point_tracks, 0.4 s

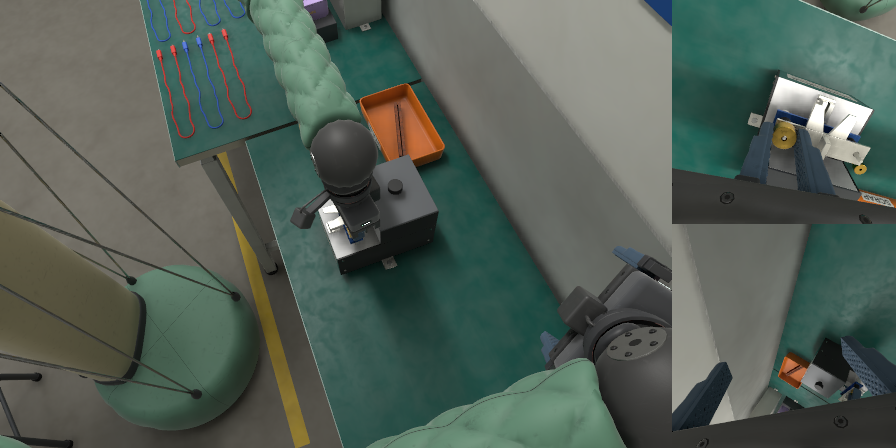R 271 83 503, 26 -14 96, -52 81 26, 110. L 30 4 795, 10 46 88, -42 -79 45, 22. Base. Camera 836, -10 -46 -88
0: (623.7, 343.2, 0.388)
1: (628.5, 251.9, 0.486)
2: (548.0, 344.8, 0.520)
10: (347.8, 188.3, 0.689)
11: (347.4, 215.5, 0.805)
12: (358.4, 235.1, 0.786)
base: (0.000, 0.000, 0.000)

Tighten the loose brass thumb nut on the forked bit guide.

0: (623.8, 343.4, 0.388)
1: (628.6, 252.0, 0.485)
2: (548.0, 345.0, 0.520)
10: (347.2, 188.1, 0.689)
11: (354.8, 220.3, 0.799)
12: (350.2, 230.1, 0.791)
